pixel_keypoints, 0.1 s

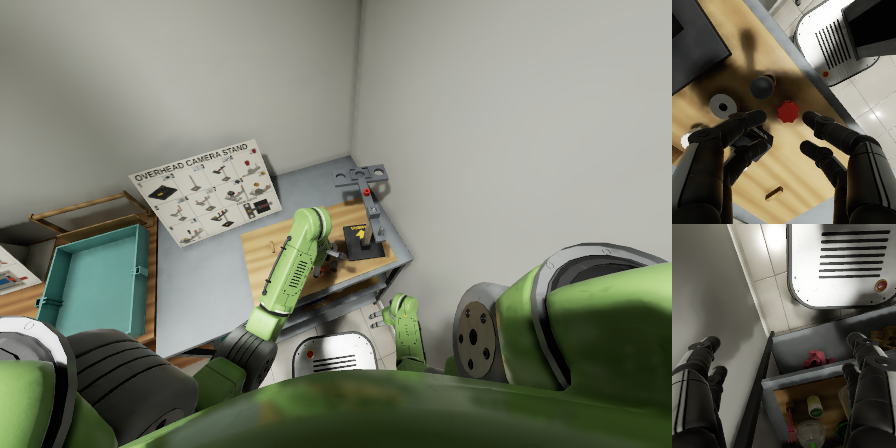R 223 403 947, 0 52 85, -99 11 -7, 126, tips 18 -74 147, 18 74 147, -18 74 147, -18 -74 147. L -57 130 746, 0 51 86, -39 79 -47, 36, tips 19 26 147, 18 -26 146, -18 -26 147, -18 26 147. Base. Head -7 59. Camera 1666, 0 -52 -85

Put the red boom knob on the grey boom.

R558633500568637500535644500t500500500i500500500m500500500r500500500 L478538506477574502486548508t500500500i500500500m500500500r500500500 B500500500
